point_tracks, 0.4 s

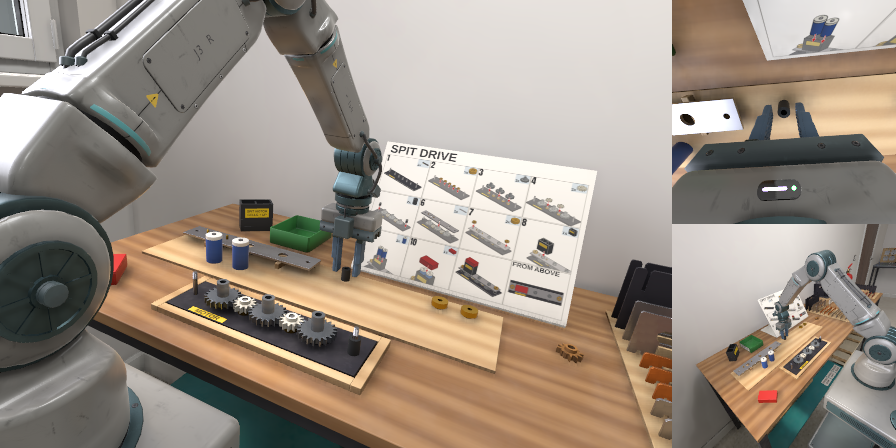R 21 87 797, -8 94 32, 90 21 -38, 32. Base. Camera 1220, 9 -94 -32
0: (351.2, 209.1, 0.758)
1: (333.9, 263.0, 0.807)
2: (357.7, 269.5, 0.787)
base: (0.000, 0.000, 0.000)

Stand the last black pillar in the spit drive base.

0: (350.8, 212.9, 0.760)
1: (333.6, 266.3, 0.809)
2: (357.3, 273.0, 0.789)
